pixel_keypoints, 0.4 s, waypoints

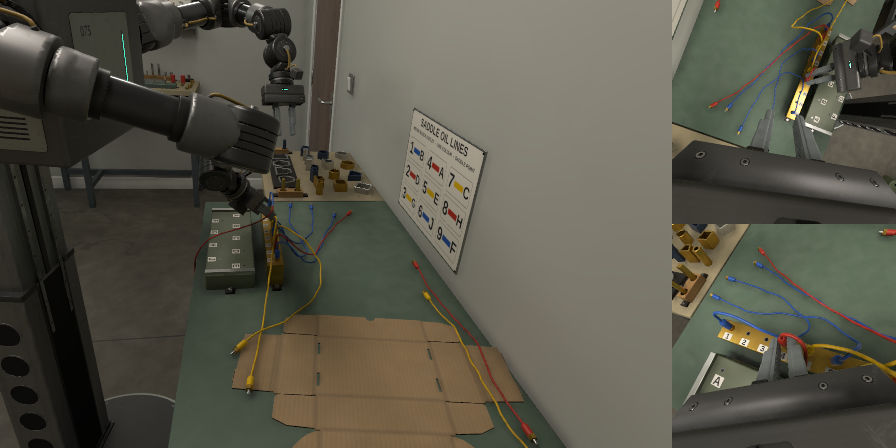R -177 -26 1148, 47 46 75, 66 38 -65, 11. L -138 -255 1193, 7 99 7, -93 9 -36, 27. Base. Camera 1496, 9 -89 -44

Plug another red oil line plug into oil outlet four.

R404453503430484500435489506 L446294500 B500500500
